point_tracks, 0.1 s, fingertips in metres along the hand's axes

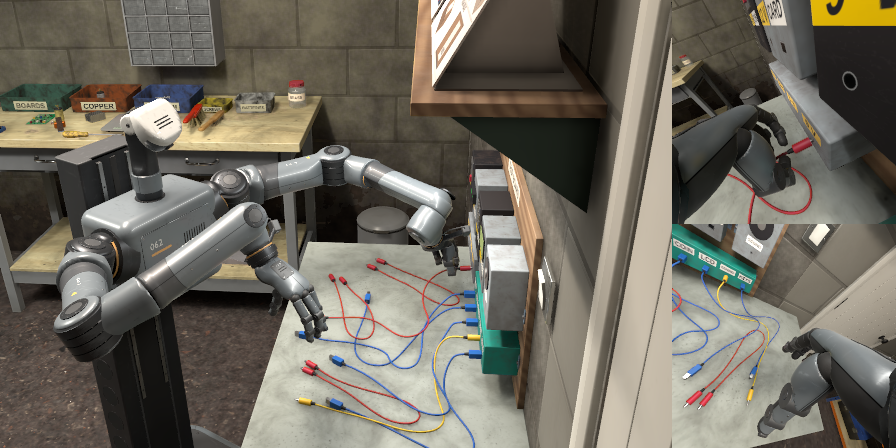R -80 192 1412, 3 89 45, 82 23 -52, 96, tips 17 -13 122, 29 106 123, 6 107 125, -18 107 121. L 305 120 1816, 35 86 38, -12 45 -89, 5, tips 18 -31 108, 25 -62 109, 6 -43 74, -13 -40 66. Base. Camera 1002, -3 -89 -45
0: (291.9, 266.5, 1.359)
1: (272.8, 309.6, 1.442)
2: (318.6, 327.2, 1.382)
3 thumb: (0.017, -0.013, 0.122)
4 index: (0.029, 0.106, 0.123)
5 middle: (0.006, 0.107, 0.125)
6 ring: (-0.018, 0.107, 0.121)
10: (439.5, 229.6, 1.770)
11: (453.0, 271.7, 1.805)
12: (452.7, 266.7, 1.828)
13 thumb: (0.018, -0.031, 0.108)
14 index: (0.025, -0.062, 0.109)
15 middle: (0.006, -0.043, 0.074)
16 ring: (-0.013, -0.040, 0.066)
base: (0.000, 0.000, 0.000)

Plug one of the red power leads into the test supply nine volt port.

0: (291.8, 266.8, 1.358)
1: (272.7, 309.9, 1.442)
2: (318.4, 327.5, 1.381)
10: (439.6, 229.8, 1.769)
11: (453.2, 271.8, 1.805)
12: (452.9, 267.0, 1.826)
13 thumb: (0.018, -0.032, 0.108)
14 index: (0.025, -0.060, 0.109)
base: (0.000, 0.000, -0.001)
